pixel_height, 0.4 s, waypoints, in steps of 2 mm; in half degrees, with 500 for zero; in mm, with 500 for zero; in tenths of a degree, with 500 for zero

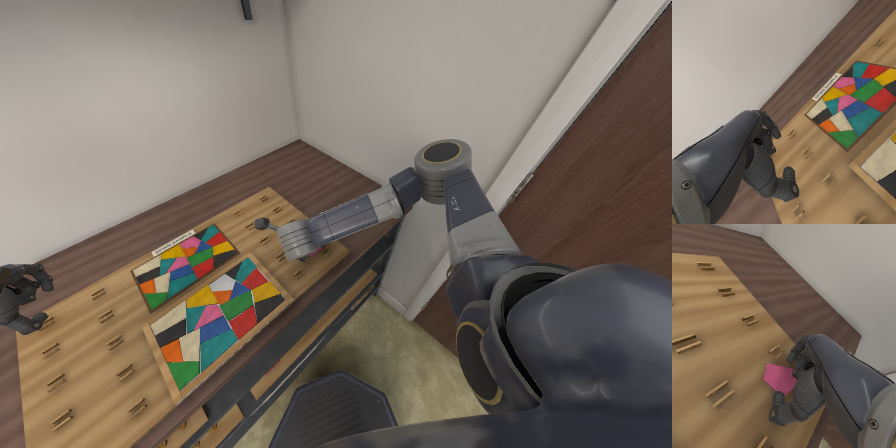R -78 559 385, -14 99 5, 34 0 94, 32, tips 16 15 109, 16 79 109, 6 44 74, -10 40 66, -21 39 60. L -530 413 157, 1 100 0, 52 0 -86, 31, tips 16 -15 108, 16 -79 108, 6 -43 74, -10 -40 66, -22 -39 59. Base. Camera 1420, 0 76 65, 100 0 0

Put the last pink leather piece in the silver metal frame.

R309249424500500500499t500500500i499500500m500500499l500500500 L048303504500500500501t500500500i500500500m500500500r500500500l500500500 B500500500
